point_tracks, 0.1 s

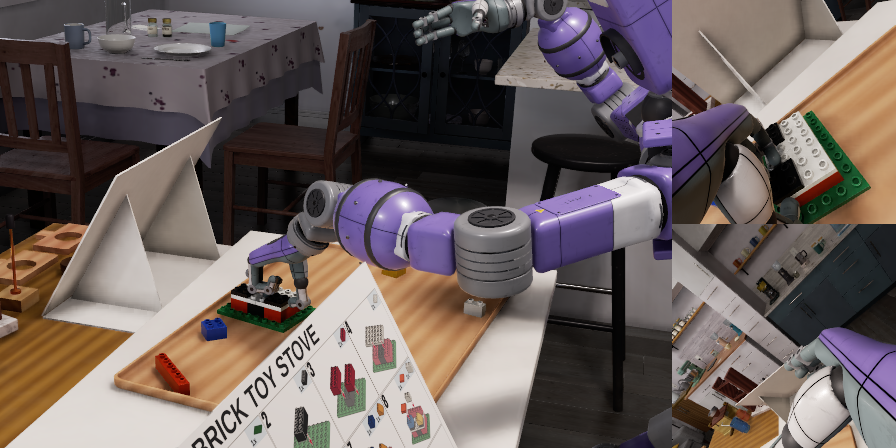R 200 -356 1817, -54 45 -71, -82 -9 56, 96, tips 15 -12 123, 21 106 124, 4 106 125, -13 107 122. L -92 125 1576, -5 93 37, 85 24 -48, 23, tips 17 -20 108, 17 -71 108, 7 -44 74, -10 -40 66. Base. Camera 680, 3 -94 -33
0: (474.9, 5.7, 1.903)
1: (474.7, 25.1, 1.785)
2: (417.9, 26.1, 1.850)
3: (0.015, -0.012, 0.123)
4: (0.021, 0.106, 0.124)
5: (0.004, 0.106, 0.125)
6: (-0.013, 0.107, 0.122)
10: (278.7, 232.1, 1.531)
11: (287.7, 306.7, 1.565)
12: (265.4, 299.2, 1.586)
13: (0.017, -0.020, 0.108)
14: (0.017, -0.071, 0.108)
15: (0.007, -0.044, 0.074)
16: (-0.010, -0.040, 0.066)
base: (0.000, 0.000, 0.000)

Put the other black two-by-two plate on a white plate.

0: (474.7, 5.7, 1.903)
1: (474.6, 25.1, 1.785)
2: (417.7, 26.1, 1.850)
10: (278.5, 230.1, 1.530)
11: (286.4, 304.4, 1.565)
12: (266.8, 297.9, 1.583)
13: (0.017, -0.025, 0.107)
14: (0.017, -0.069, 0.109)
15: (0.007, -0.044, 0.073)
16: (-0.010, -0.040, 0.065)
